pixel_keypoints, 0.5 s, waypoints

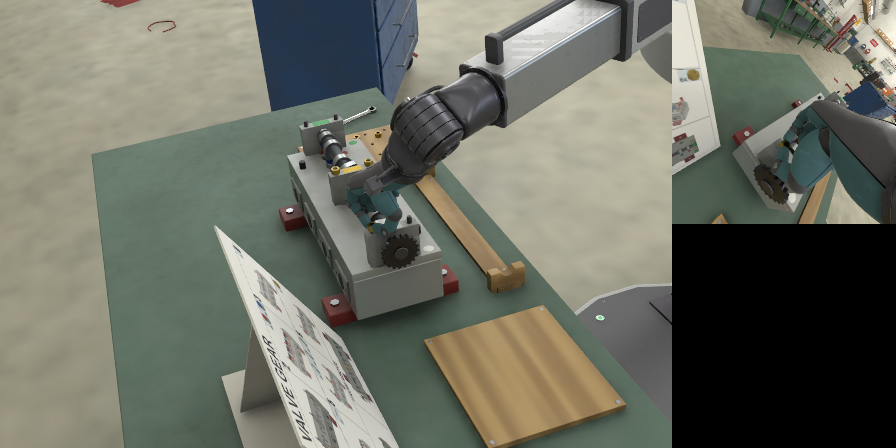R 57 12 1255, 10 83 54, -62 -37 69, 0, tips 18 37 103, 19 61 104, 7 33 70, -8 29 64, -17 31 56. Base. Camera 850, -12 -83 -55

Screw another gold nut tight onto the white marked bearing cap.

R530406497538518496537504501t501505497i500496498m500500500r500500499l501500501 B500500500
